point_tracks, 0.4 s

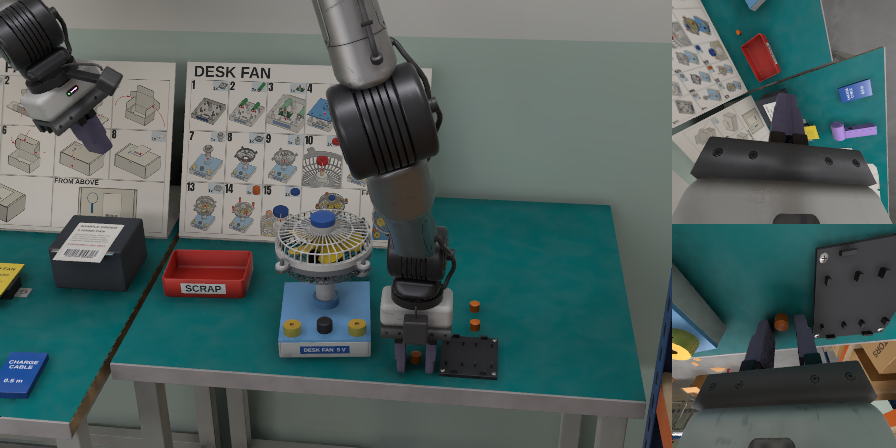R 111 186 1403, 2 87 50, 99 3 -10, 28. L -318 -109 1342, 39 74 55, -61 65 -45, 0. Base. Camera 873, -3 -87 -49
0: (416.3, 284.7, 1.344)
1: (397.6, 356.2, 1.406)
2: (432.1, 357.8, 1.401)
10: (46.7, 66.7, 1.276)
11: (90.3, 145.9, 1.337)
12: (101.1, 136.7, 1.346)
base: (0.000, 0.000, 0.000)

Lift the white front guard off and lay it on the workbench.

0: (412.2, 229.9, 1.308)
1: (392.1, 305.7, 1.371)
2: (429.7, 307.3, 1.365)
10: (46.8, 66.7, 1.276)
11: (90.4, 146.0, 1.337)
12: (101.2, 136.7, 1.346)
